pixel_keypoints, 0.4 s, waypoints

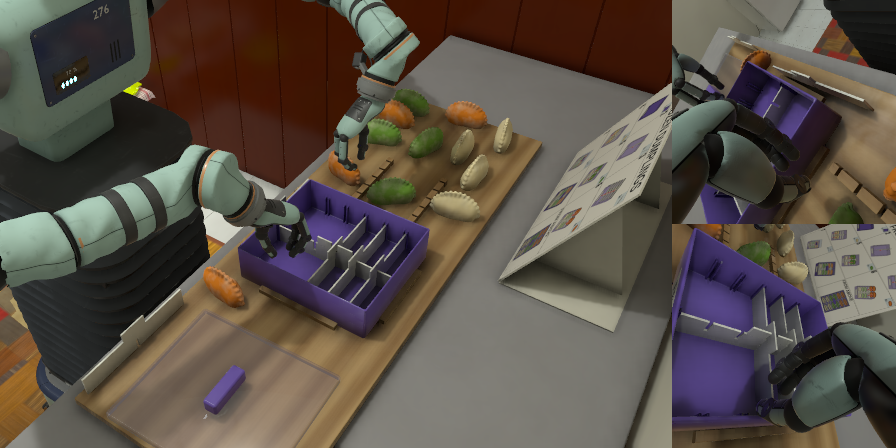R -82 38 1032, -1 73 68, 93 -24 27, 15, tips 13 26 105, 18 53 105, 3 53 106. L 33 -114 1180, 11 71 69, 69 -56 46, 14, tips 13 -26 104, 18 -53 105, 4 -53 105. Base. Camera 842, 1 -73 -68

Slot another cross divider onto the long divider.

R409461481406562477424542489t500500500i500500500m500500500 L476329490500411483478422492t500500500i500500500m500500500 B500500500
